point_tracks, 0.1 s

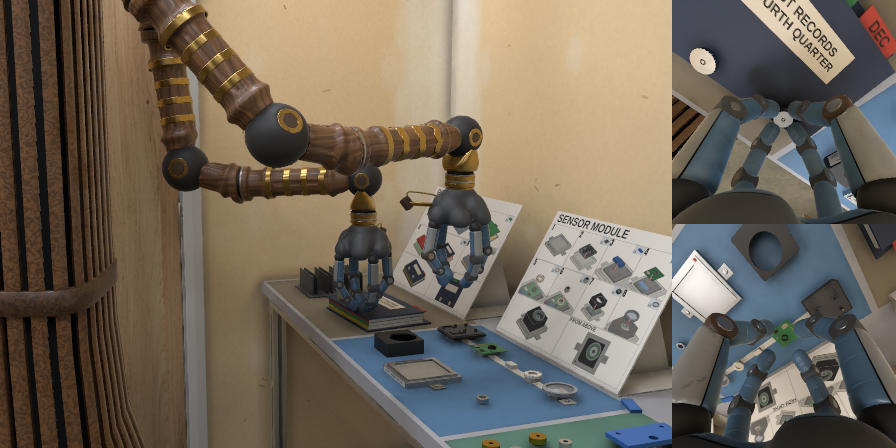R 245 105 1645, -1 99 17, 90 -7 42, 40, tips 0 -30 179, 30 0 179, 0 29 178, -30 0 179. L 62 178 1851, 0 99 16, 94 -5 34, 22, tips 0 20 178, 21 0 179, 0 -21 179, -20 0 178. Base. Camera 525, 0 -99 -16
0: (457.8, 216.6, 1.624)
1: (443.4, 276.4, 1.632)
2: (468.1, 273.7, 1.657)
3: (0.000, -0.030, 0.179)
4: (0.030, 0.000, 0.179)
5: (0.000, 0.029, 0.178)
6: (-0.030, 0.000, 0.179)
10: (362.4, 249.6, 1.832)
11: (370.6, 300.4, 1.858)
12: (353.5, 302.1, 1.844)
13: (0.000, 0.020, 0.178)
14: (0.021, 0.000, 0.179)
15: (0.000, -0.021, 0.179)
16: (-0.020, 0.000, 0.178)
base: (0.000, 0.000, 0.000)

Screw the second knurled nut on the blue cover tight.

0: (457.8, 216.6, 1.624)
1: (443.3, 276.4, 1.632)
2: (468.3, 273.7, 1.657)
4: (0.031, 0.000, 0.179)
5: (0.000, 0.030, 0.179)
6: (-0.029, 0.000, 0.179)
10: (362.6, 248.7, 1.831)
11: (370.2, 298.7, 1.866)
12: (354.0, 302.2, 1.834)
13: (0.000, 0.025, 0.178)
14: (0.026, 0.000, 0.179)
15: (0.000, -0.026, 0.179)
16: (-0.025, 0.000, 0.178)
